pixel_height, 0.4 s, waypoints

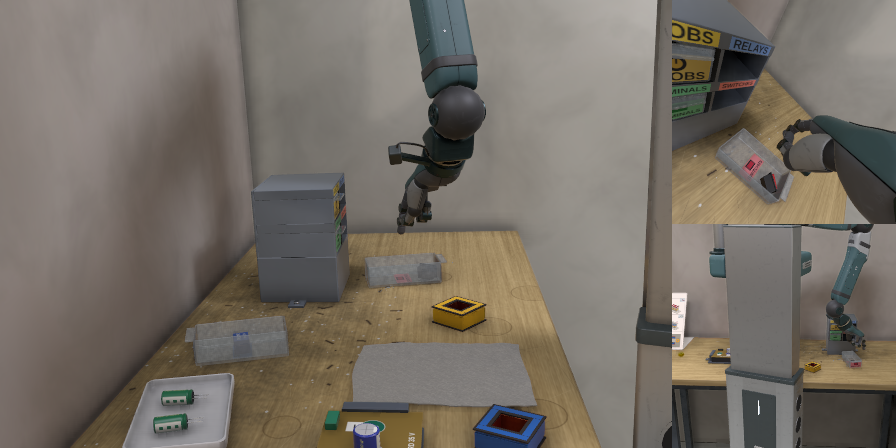R 115 313 1126, -10 99 -4, -13 3 99, 0, tips 33 78 94, 29 110 121, 5 40 64. Base. Camera 386, -1 24 97, 100 6 0

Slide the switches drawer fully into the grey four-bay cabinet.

R420236072503507504500t500500500i500500501m500499501 B500500500
